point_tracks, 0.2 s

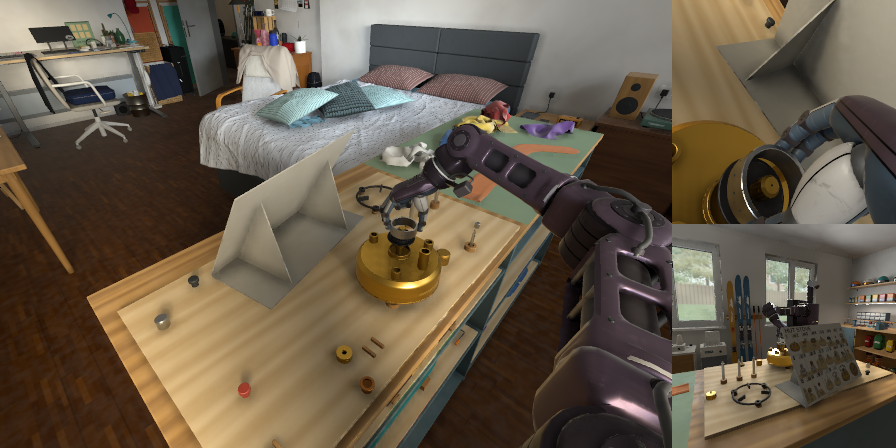R 140 1 686, 1 82 58, -97 -13 20, 50, tips 13 6 105, 20 68 105, 5 68 105, -9 35 48, -18 34 43. Base. Camera 573, -1 -82 -58
0: (409.0, 171.5, 0.617)
1: (419.3, 225.8, 0.679)
2: (385.5, 221.5, 0.694)
3: (0.013, 0.006, 0.105)
4: (0.020, 0.068, 0.105)
5: (0.005, 0.068, 0.105)
6: (-0.009, 0.035, 0.048)
7: (-0.018, 0.034, 0.043)
base: (0.000, 0.000, 0.000)

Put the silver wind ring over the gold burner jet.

0: (407.4, 173.3, 0.621)
1: (414.1, 226.7, 0.685)
2: (387.8, 223.3, 0.696)
3: (0.014, 0.022, 0.104)
4: (0.019, 0.060, 0.105)
5: (0.005, 0.061, 0.104)
6: (-0.009, 0.035, 0.047)
